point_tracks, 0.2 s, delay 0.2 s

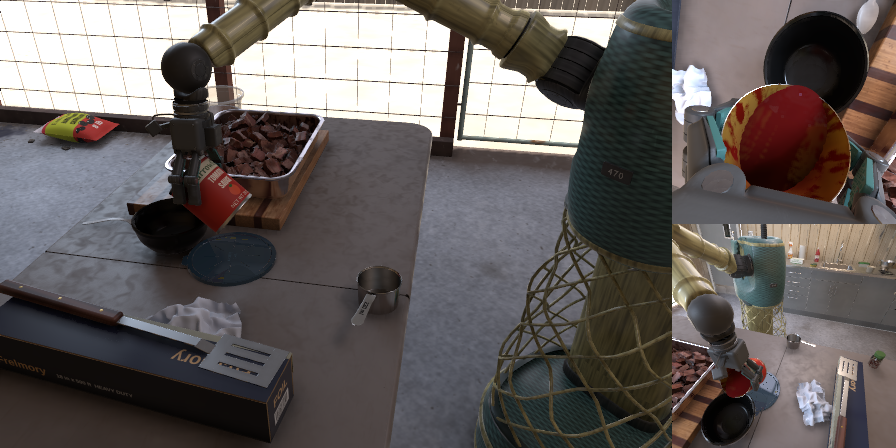R -263 -64 1069, 0 92 40, 18 -39 90, 100. Camera 1507, -1 -85 -53
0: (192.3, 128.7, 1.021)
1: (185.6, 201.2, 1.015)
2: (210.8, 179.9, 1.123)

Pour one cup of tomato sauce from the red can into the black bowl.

0: (186.6, 129.1, 1.025)
1: (186.5, 199.9, 1.023)
2: (209.2, 181.7, 1.117)
